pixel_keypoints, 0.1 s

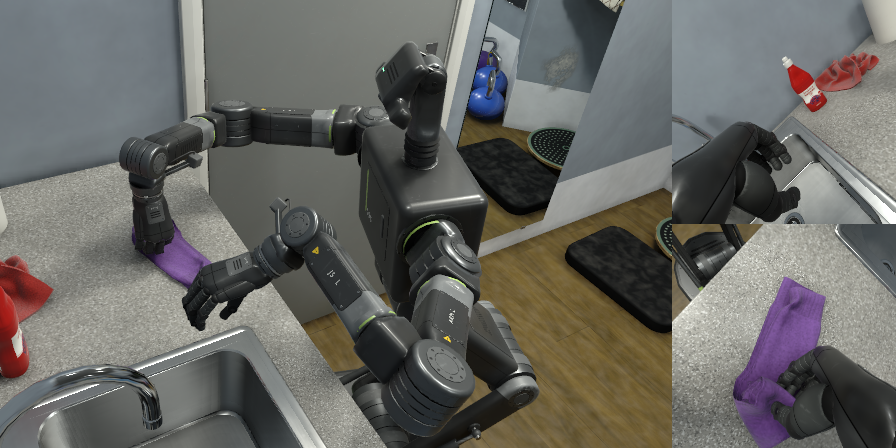R -388 20 1453, -37 27 89, 35 93 -13, 10, tips 15 36 123, 22 60 126, 5 62 125, -14 64 122, -31 65 111. L -206 145 1116, -33 77 55, 90 9 42, 29, tips 15 -25 124, 21 -69 125, 4 -69 125, -13 -70 121, -28 -72 110. Base. Camera 1920, 9 -77 -64

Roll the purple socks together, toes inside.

R329489494317492497327537492t500477501i498520498m499516500r501513499l502511499 L393550500391630501359629499t500500500i500500500m500500500r500500500l500500500 B500500500
